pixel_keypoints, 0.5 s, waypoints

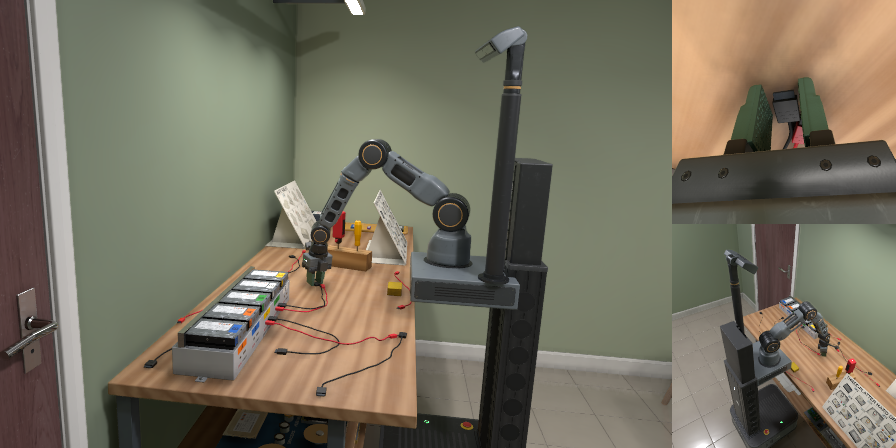R -77 206 1874, -12 93 33, 83 -9 55, 27. Base. Camera 598, 3 -98 -20

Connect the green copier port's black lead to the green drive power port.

R485540490 B500500500
